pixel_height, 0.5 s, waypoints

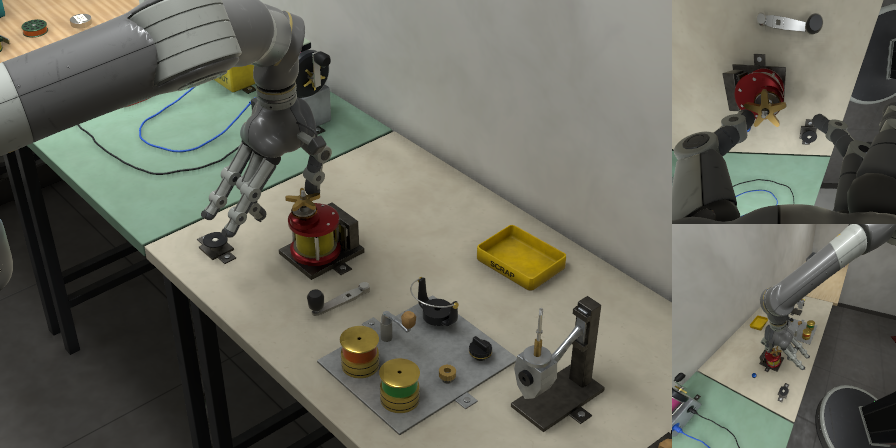R -123 1023 1451, 0 100 0, -79 0 -61, 80, tips 0 -53 176, 30 124 157, 0 50 178, -30 123 159. Camera 1159, -2 60 80, 100 4 0

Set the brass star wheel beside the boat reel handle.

R295192135500496500467t500519487i500500500m500485490r500501499
